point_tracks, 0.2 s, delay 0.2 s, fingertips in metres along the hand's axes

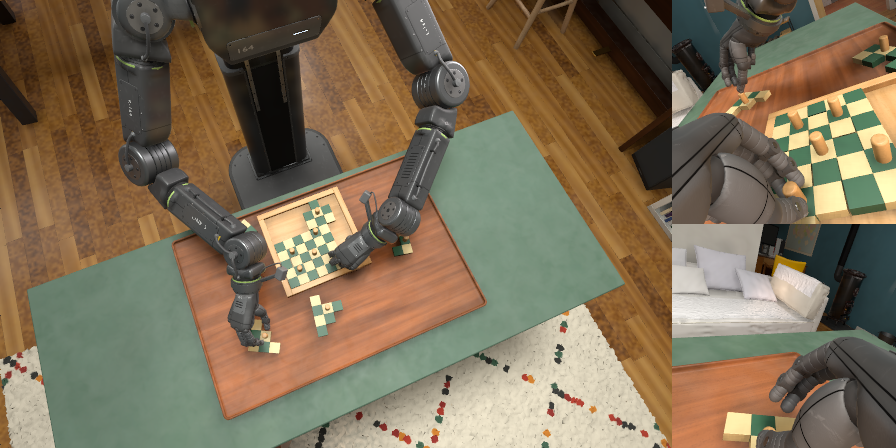R -163 242 919, 31 65 69, -44 74 -50, 22, tips 12 22 105, 20 57 105, 6 57 105, -8 34 56, -18 32 50. L 3 70 1003, -31 20 93, 70 -61 37, 6, tips 13 -29 105, 21 -47 105, 5 -48 106, -8 -34 53, -18 -33 48. Base. Camera 1008, 3 -33 -94
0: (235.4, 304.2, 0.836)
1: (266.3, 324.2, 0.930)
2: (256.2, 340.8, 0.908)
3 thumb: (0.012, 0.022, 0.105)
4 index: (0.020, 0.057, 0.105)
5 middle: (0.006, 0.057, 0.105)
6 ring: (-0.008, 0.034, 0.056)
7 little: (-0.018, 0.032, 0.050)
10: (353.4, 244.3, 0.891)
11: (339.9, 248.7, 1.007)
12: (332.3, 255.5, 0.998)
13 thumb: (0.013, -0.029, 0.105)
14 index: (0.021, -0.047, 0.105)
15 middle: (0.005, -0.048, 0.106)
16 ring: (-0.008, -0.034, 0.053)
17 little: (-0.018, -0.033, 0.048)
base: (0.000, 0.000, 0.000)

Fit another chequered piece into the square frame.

0: (238.0, 306.1, 0.860)
1: (266.2, 328.3, 0.949)
2: (259.9, 338.6, 0.936)
3 thumb: (0.013, 0.030, 0.105)
4 index: (0.020, 0.049, 0.105)
5 middle: (0.006, 0.048, 0.105)
6 ring: (-0.008, 0.033, 0.056)
10: (354.0, 243.0, 0.883)
11: (340.7, 247.2, 1.000)
12: (332.1, 255.0, 0.989)
13 thumb: (0.013, -0.027, 0.105)
14 index: (0.021, -0.048, 0.105)
15 middle: (0.005, -0.049, 0.106)
